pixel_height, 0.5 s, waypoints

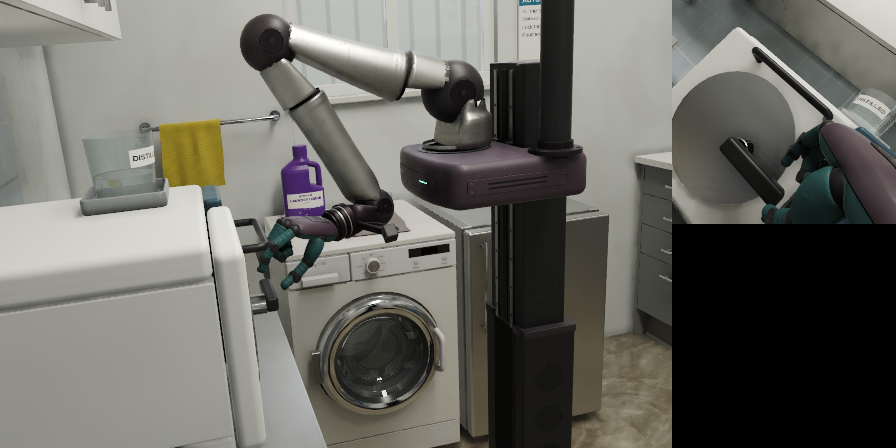R -129 354 999, -62 70 -35, -52 -70 -49, 29, tips 15 17 124, 15 77 125, 6 44 75, -10 40 66, -22 39 60. Camera 564, -2 26 96, 100 7 0

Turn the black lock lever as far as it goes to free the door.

R263290186504505504481t500510500i500486500m500500500r500500499l500500500
